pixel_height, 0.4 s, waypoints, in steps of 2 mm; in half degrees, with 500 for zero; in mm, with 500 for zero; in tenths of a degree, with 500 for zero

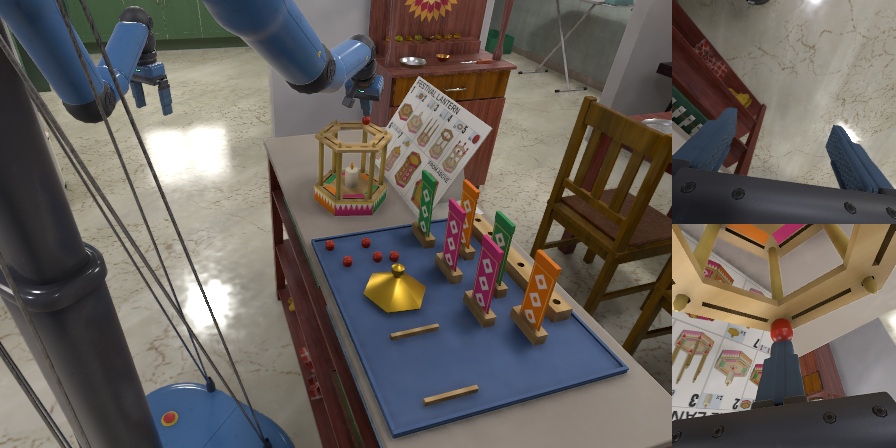R 104 488 1269, 17 86 49, -95 0 32, 0. L -503 490 1257, 0 100 0, -87 0 49, 94. Base. Camera 1535, 2 57 82, 100 -3 0

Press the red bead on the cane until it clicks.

R367106532497502501501 L154105522500500500500 B500500500
